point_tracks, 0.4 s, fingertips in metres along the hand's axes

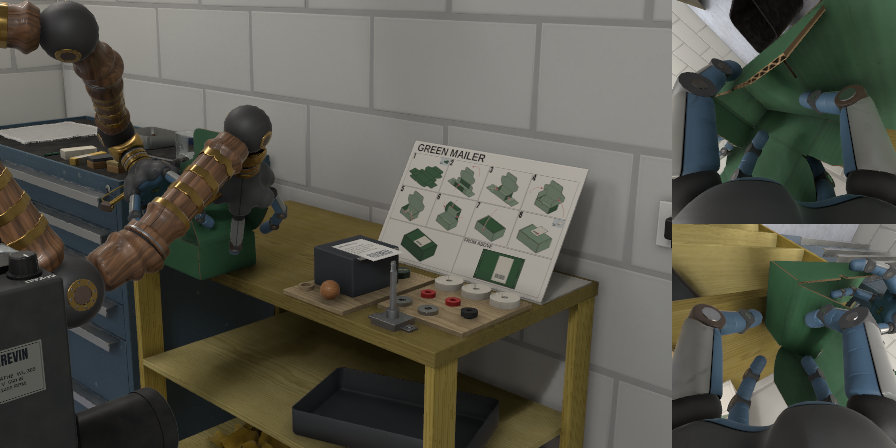R -195 -1 1747, -16 57 80, -1 -82 58, 91, tips 0 -55 179, 52 1 178, 0 55 179, -55 0 179. L -331 10 1924, 58 77 -28, -52 61 60, 74, tips 0 43 178, 91 5 181, 0 -50 179, -58 -14 181. Base. Camera 573, 0 -96 -27
0: (240.1, 185.6, 1.651)
1: (233.9, 246.2, 1.715)
2: (237.2, 200.2, 1.779)
3 thumb: (0.000, -0.055, 0.179)
4 index: (0.052, 0.001, 0.178)
5 middle: (0.000, 0.055, 0.179)
6 ring: (-0.055, 0.000, 0.179)
10: (152.6, 185.6, 1.958)
11: (172.7, 240.6, 1.952)
12: (190.7, 214.1, 1.896)
13 thumb: (0.000, 0.043, 0.178)
14 index: (0.091, 0.005, 0.181)
15 middle: (0.000, -0.050, 0.179)
16 ring: (-0.058, -0.014, 0.181)
base: (0.000, 0.000, 0.000)

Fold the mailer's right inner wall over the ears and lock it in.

0: (234.5, 187.6, 1.693)
1: (221.5, 249.2, 1.736)
2: (229.6, 216.9, 1.808)
3 thumb: (0.000, -0.047, 0.179)
4 index: (0.046, 0.000, 0.179)
5 middle: (0.000, 0.048, 0.179)
6 ring: (-0.047, 0.000, 0.179)
10: (152.9, 187.1, 1.959)
11: (172.7, 242.7, 1.955)
12: (191.7, 214.6, 1.895)
13 thumb: (0.000, 0.045, 0.179)
14 index: (0.092, 0.005, 0.181)
16 ring: (-0.051, -0.017, 0.180)
